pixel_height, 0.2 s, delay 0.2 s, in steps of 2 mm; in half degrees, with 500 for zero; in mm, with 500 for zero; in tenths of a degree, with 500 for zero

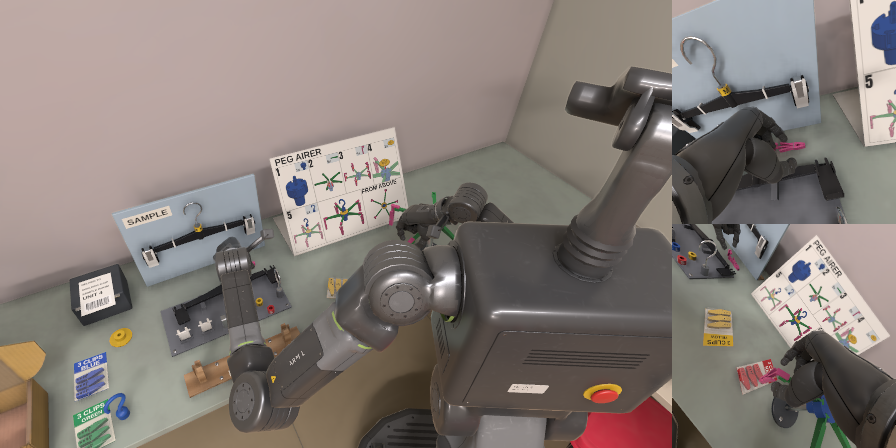R 209 761 751, -1 100 6, -75 -5 65, 17, tips 15 25 124, 15 70 125, 6 44 66, -10 41 58, -22 41 52. L -233 832 741, 20 91 35, 65 14 -75, 17, tips 15 -25 124, 15 -69 125, 6 -44 74, -10 -40 66, -21 -39 60. Base. Camera 1709, 1 68 73, 100 -1 0

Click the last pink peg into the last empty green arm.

R409239476500500500502t500498500i500500500m500500506r500499505l501499505 L242256424483498496501t500500500i500500500m500500500r500500500l500500500 B500500500
